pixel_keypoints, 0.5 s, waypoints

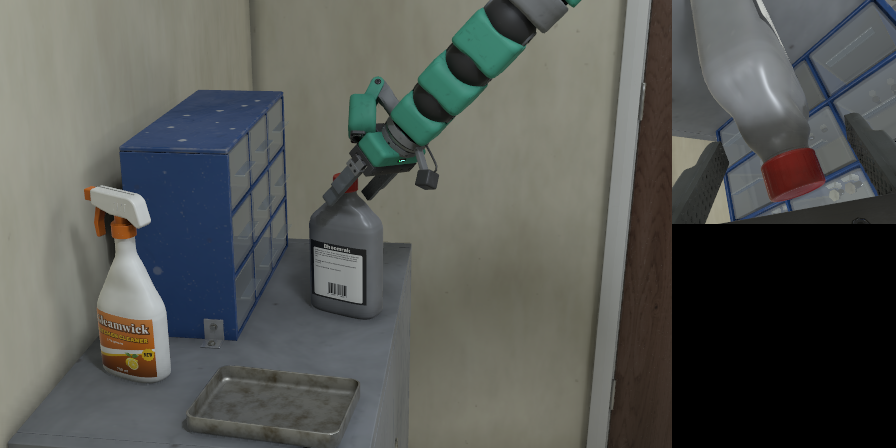R 24 -47 1449, -56 62 55, -63 11 -77, 86. Camera 1547, -1 -94 -34

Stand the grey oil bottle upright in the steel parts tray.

R566435512528483512498511511
